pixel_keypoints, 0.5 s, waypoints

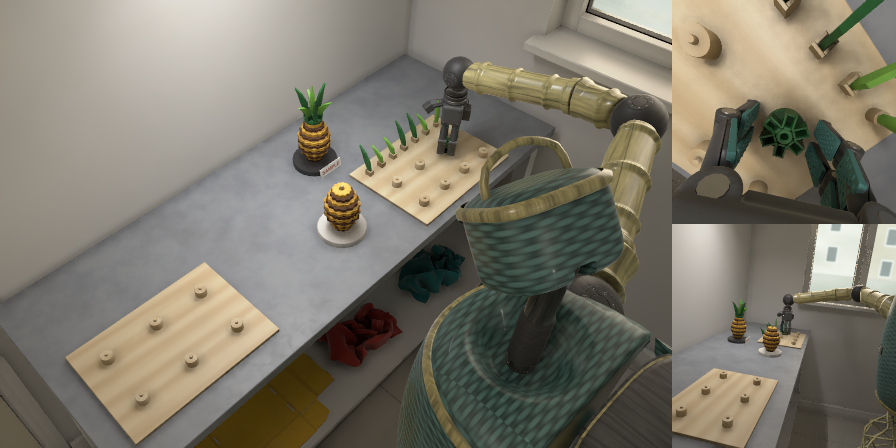R 324 -239 1838, 0 69 73, 24 -71 67, 67. Base. Camera 1997, -1 -68 -73

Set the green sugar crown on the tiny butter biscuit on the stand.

R614324499607389499611361499 B500500500
